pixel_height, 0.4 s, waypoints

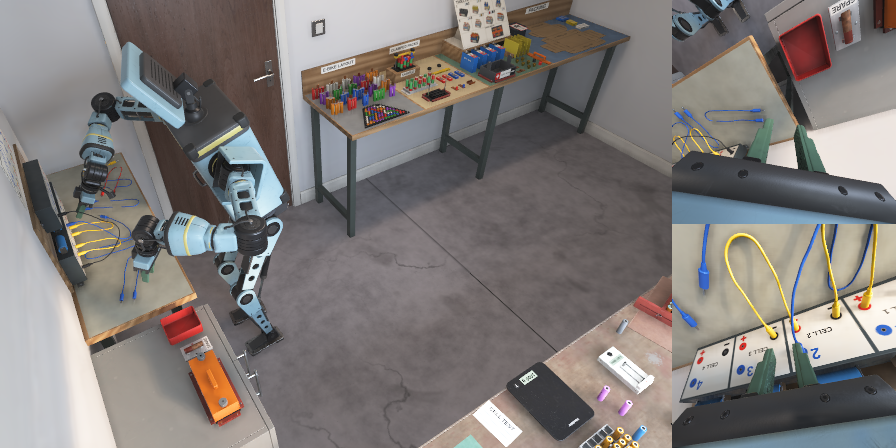R -1059 1305 1498, -53 82 -22, 37 0 -93, 25. L -629 1199 1068, -26 97 3, -11 0 -99, 30. Base. Camera 1432, -1 68 73, 100 2 0

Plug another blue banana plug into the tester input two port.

R098204092501572499506 L147273233 B500500500
